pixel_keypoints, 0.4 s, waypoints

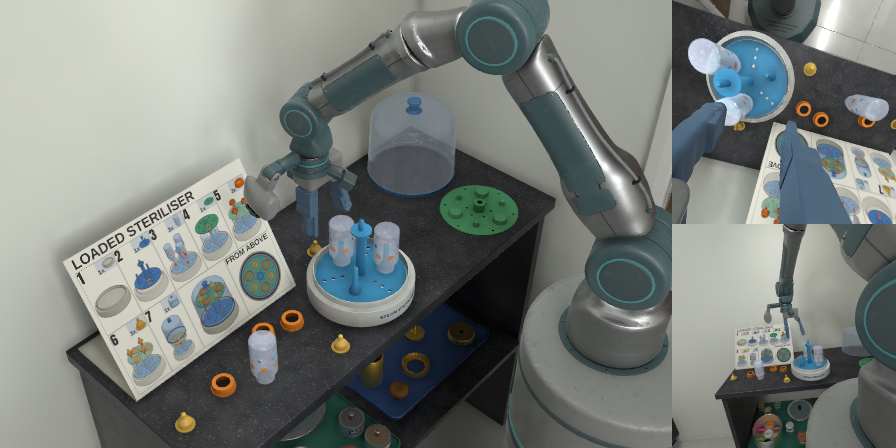R -42 5 1644, 1 76 65, -69 48 -54, 68. Base. Camera 2101, -1 -76 -65

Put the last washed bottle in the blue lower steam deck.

R426526444450582449411625445 B500500500
